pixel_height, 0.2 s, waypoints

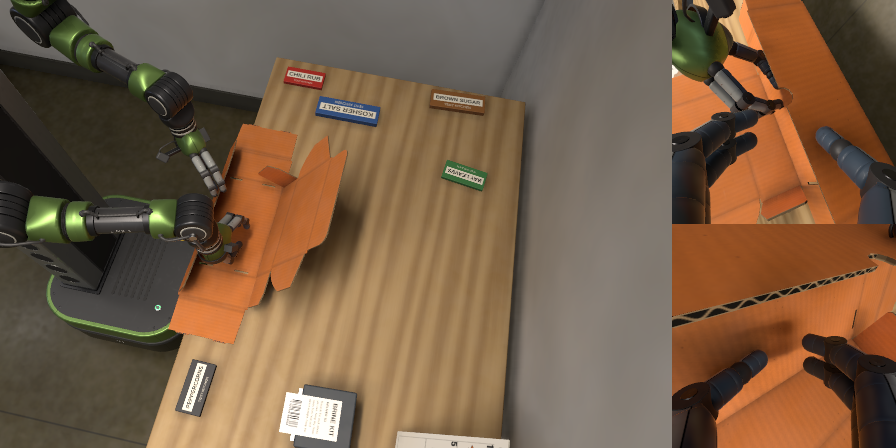R -200 1170 514, 29 80 52, 16 -58 80, 31, tips 0 -23 145, 12 24 147, -12 24 147. L -256 1107 610, 43 62 -66, -33 79 52, 52, tips 0 38 146, 12 -31 146, -12 -31 146. Base. Camera 1200, 2 91 42, 100 -2 0

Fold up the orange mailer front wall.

R238237018500500501535t500465502i500500500m500500500 L200175093496509497512t500508499i500495500m500495500 B500500500
